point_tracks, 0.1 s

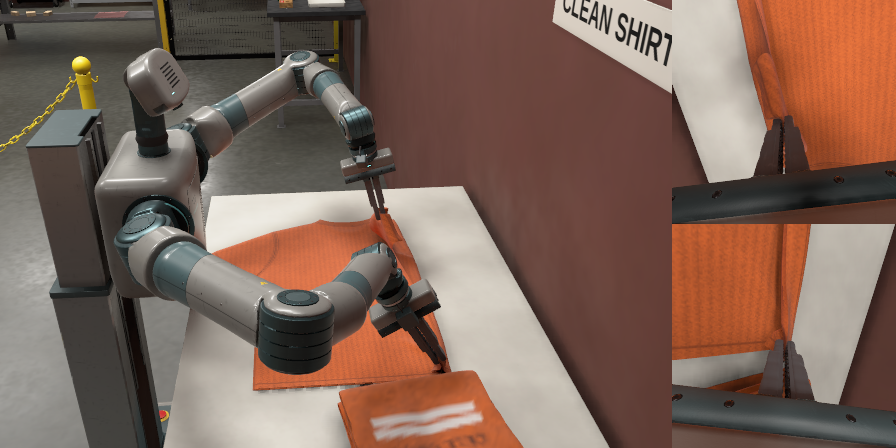R 204 264 1354, 52 73 45, 85 -49 -19, 4. L 115 -27 1744, 25 84 49, -96 26 5, 4. Base. Camera 1733, -1 -88 -48
0: (408.2, 314.3, 1.300)
1: (431.0, 356.7, 1.356)
2: (441.6, 351.3, 1.352)
10: (368.7, 172.2, 1.686)
11: (374.7, 213.8, 1.745)
12: (383.7, 211.4, 1.744)
base: (0.000, 0.000, 0.000)

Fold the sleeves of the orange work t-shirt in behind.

0: (396.9, 319.3, 1.304)
1: (426.5, 358.2, 1.358)
2: (434.7, 353.1, 1.353)
10: (352.4, 180.3, 1.694)
11: (360.4, 221.3, 1.753)
12: (369.6, 218.5, 1.751)
